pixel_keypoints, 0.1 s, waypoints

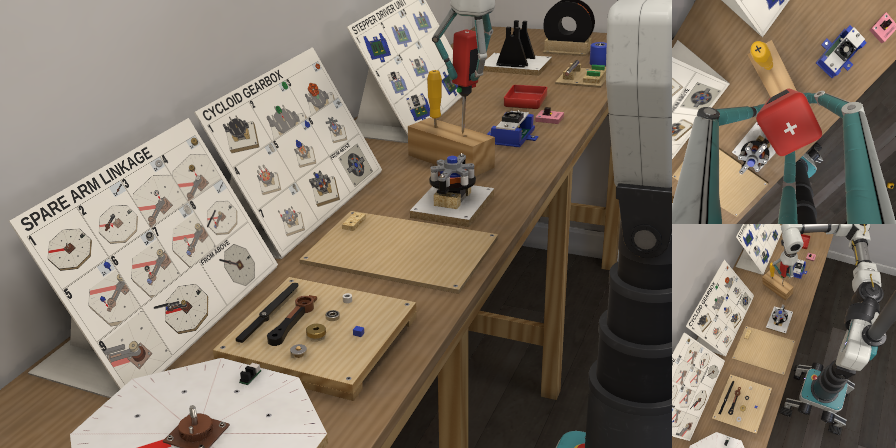R 268 -300 1849, 2 80 60, 96 15 -24, 38, tips 0 -27 197, 36 6 200, 1 12 195. Camera 770, -6 -89 -44

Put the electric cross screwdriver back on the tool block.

R632196502619276501639280503t499534488i445472473m523479486
